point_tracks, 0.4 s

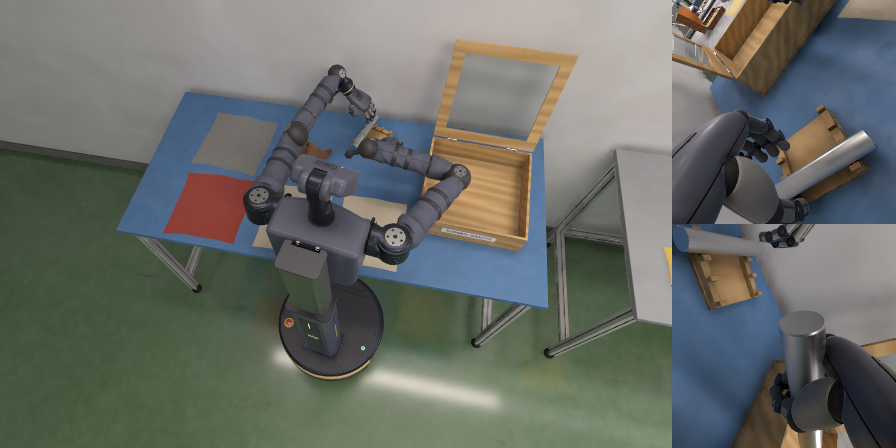R 223 -256 1631, 52 48 70, 19 -87 45, 0, tips 15 43 122, 22 50 124, 4 49 122, -12 61 120, -27 62 109. L 104 -452 1779, 9 39 92, -87 -43 26, 56, tips 15 -11 125, 21 -82 126, 4 -83 125, -12 -83 122, -28 -85 109. Base. Camera 2341, -4 -47 -88
0: (378.2, 138.2, 1.546)
1: (391.8, 159.4, 1.626)
2: (392.5, 155.3, 1.635)
3: (0.015, 0.043, 0.122)
4: (0.022, 0.050, 0.124)
5: (0.004, 0.049, 0.122)
6: (-0.012, 0.061, 0.120)
7: (-0.027, 0.062, 0.109)
10: (358.5, 98.1, 1.669)
11: (351.6, 113.6, 1.789)
12: (367.4, 120.0, 1.769)
13: (0.015, -0.011, 0.125)
14: (0.021, -0.082, 0.126)
15: (0.004, -0.083, 0.125)
16: (-0.012, -0.083, 0.122)
17: (-0.028, -0.085, 0.109)
base: (0.000, 0.000, 0.000)

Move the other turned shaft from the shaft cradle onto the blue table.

0: (378.0, 138.0, 1.545)
1: (391.6, 159.2, 1.625)
2: (392.2, 155.1, 1.634)
3: (0.019, 0.068, 0.111)
4: (0.019, 0.036, 0.117)
5: (0.005, 0.046, 0.120)
6: (-0.012, 0.055, 0.117)
7: (-0.025, 0.058, 0.108)
10: (362.9, 105.6, 1.700)
11: (355.9, 120.2, 1.820)
12: (371.5, 126.6, 1.800)
15: (0.004, -0.082, 0.125)
